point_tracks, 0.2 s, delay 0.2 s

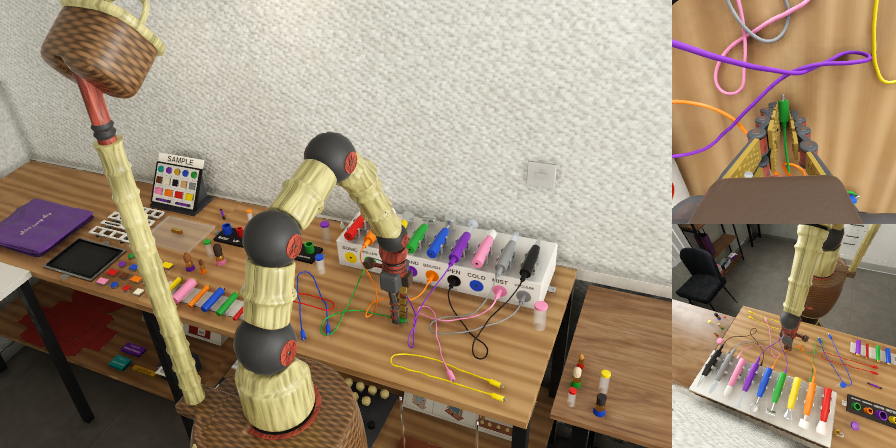R 175 261 1880, 10 82 56, -46 54 -70, 12. Base. Camera 1319, -11 -82 -57
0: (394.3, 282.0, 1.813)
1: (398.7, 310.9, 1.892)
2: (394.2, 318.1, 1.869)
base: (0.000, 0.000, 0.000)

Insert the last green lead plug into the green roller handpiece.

0: (390.8, 257.4, 1.776)
1: (393.7, 289.1, 1.851)
2: (392.9, 293.7, 1.835)
